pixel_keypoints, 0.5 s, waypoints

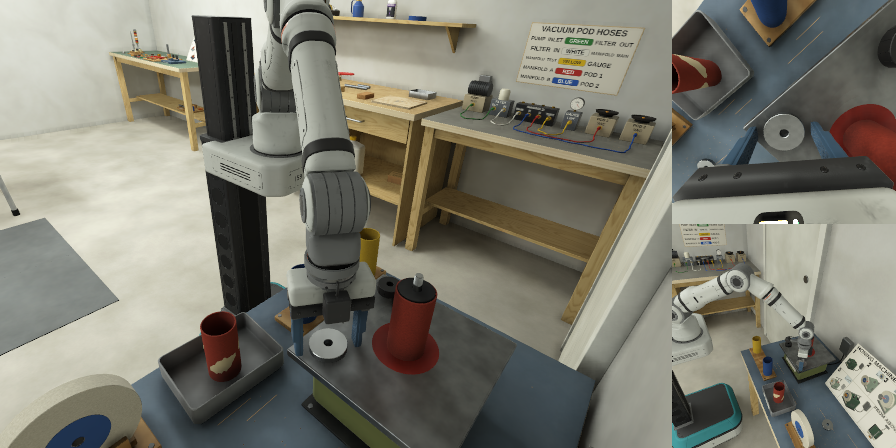R -11 170 531, -4 87 49, 97 -8 22, 76. Base. Camera 549, 5 -87 -50

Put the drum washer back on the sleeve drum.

R494574500474676509508668491 B500500500
